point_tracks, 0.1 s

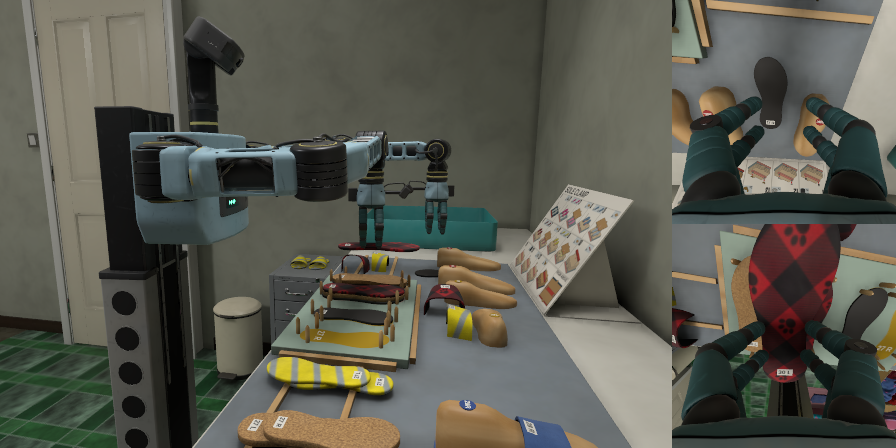R 83 37 991, 1 99 17, -6 17 -98, 41, tips 18 -27 131, 19 30 131, -19 27 131, -19 -26 131. L 289 10 1215, 0 99 17, 16 -17 97, 45, tips 18 31 131, 19 -30 131, -19 -31 131, -19 31 131. Base. Camera 366, 0 -99 -17
0: (370.1, 188.1, 0.971)
1: (369.4, 235.8, 1.021)
2: (370.0, 241.1, 0.962)
3: (0.018, -0.027, 0.131)
4: (0.019, 0.030, 0.131)
5: (-0.019, 0.027, 0.131)
6: (-0.019, -0.026, 0.131)
10: (435.7, 185.2, 1.195)
11: (433.2, 224.4, 1.247)
12: (434.9, 228.3, 1.184)
13: (0.018, 0.031, 0.131)
14: (0.019, -0.030, 0.131)
15: (-0.019, -0.031, 0.131)
16: (-0.019, 0.031, 0.131)
base: (0.000, 0.000, 0.000)

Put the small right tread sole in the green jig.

0: (356.6, 186.0, 1.026)
1: (356.1, 231.8, 1.070)
2: (356.2, 235.5, 1.025)
3: (0.018, -0.006, 0.123)
4: (0.019, -0.004, 0.118)
5: (-0.019, -0.006, 0.118)
6: (-0.019, 0.006, 0.117)
10: (435.6, 185.2, 1.195)
11: (433.2, 224.4, 1.247)
12: (434.8, 228.3, 1.184)
14: (0.019, -0.031, 0.131)
